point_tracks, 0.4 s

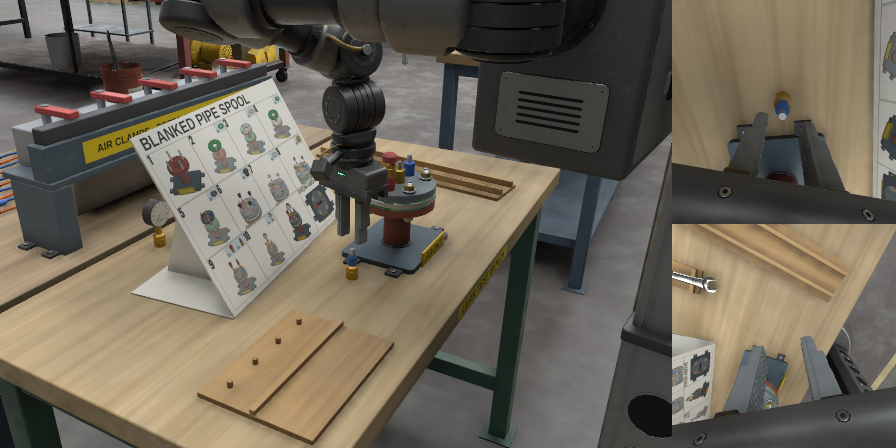R 234 -354 1277, 0 91 42, 100 -3 6, 32. L 26 13 1047, 0 90 43, -67 -32 67, 31. Base. Camera 541, 0 -91 -42
0: (457.8, -19.6, 1.226)
1: (439.9, 44.9, 1.276)
2: (465.9, 44.6, 1.279)
10: (351.9, 161.1, 0.996)
11: (340.8, 225.9, 1.064)
12: (362.0, 235.9, 1.030)
base: (0.000, 0.000, 0.000)

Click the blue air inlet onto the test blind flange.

0: (457.9, -19.6, 1.226)
1: (439.9, 44.9, 1.276)
2: (466.0, 44.7, 1.279)
10: (351.9, 173.3, 1.002)
11: (339.2, 237.7, 1.068)
12: (363.6, 246.5, 1.039)
